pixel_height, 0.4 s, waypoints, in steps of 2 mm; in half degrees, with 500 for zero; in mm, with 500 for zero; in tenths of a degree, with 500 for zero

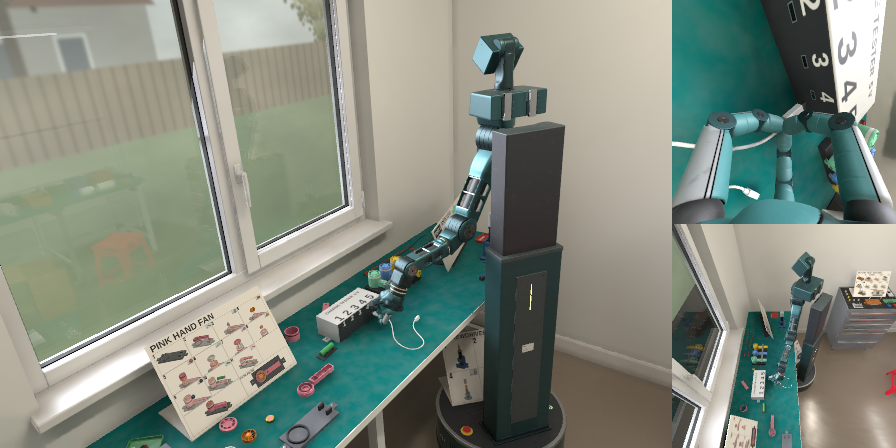R 68 996 1548, -39 80 46, 17 -43 89, 0, tips 0 -9 137, 5 3 135, -9 5 137. Base. Camera 1803, -4 37 93, 100 10 0

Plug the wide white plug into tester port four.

R379314403500500500499t500510493i491495492m512493490 B500500500
